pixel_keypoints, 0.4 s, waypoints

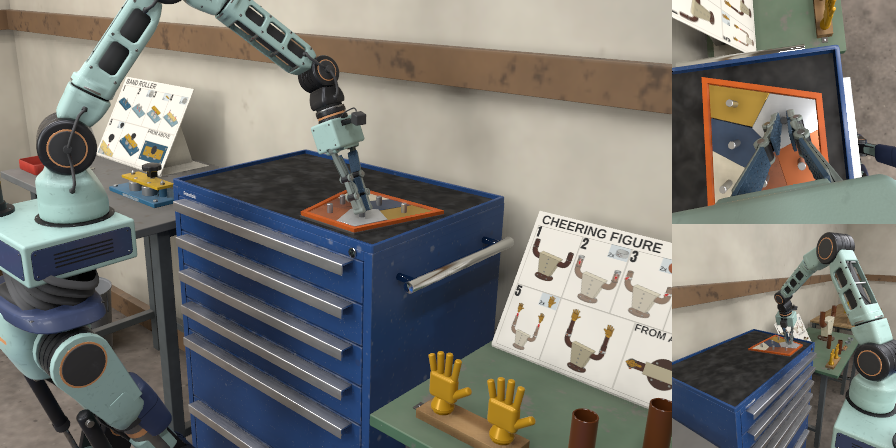R 52 -44 1528, 32 95 8, -58 26 -77, 12. Base. Camera 501, 0 -95 -33

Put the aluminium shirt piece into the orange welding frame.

R506389500527468498521472503 B500500500
